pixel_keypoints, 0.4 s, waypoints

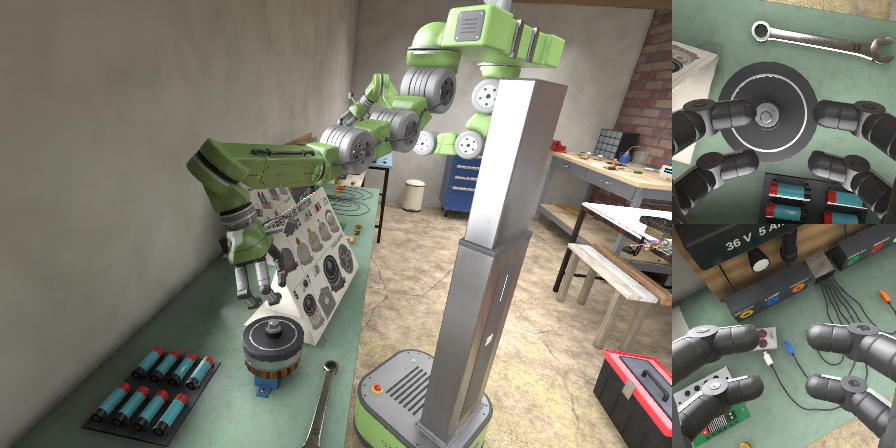R 40 -425 1563, -56 56 61, 58 -26 77, 27, tips 18 -21 131, 18 21 130, -18 21 131, -18 -22 131. L -119 134 645, 28 90 34, -3 36 -93, 32, tips 19 24 131, 18 -24 131, -18 -24 131, -18 24 131. Base. Camera 564, 8 -93 -36

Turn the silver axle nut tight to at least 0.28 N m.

R524328500505358500511358500i500500500m500500499r500500500 L421529472443620509431599495t500499500i500500500m500499500r500499500 B500500500
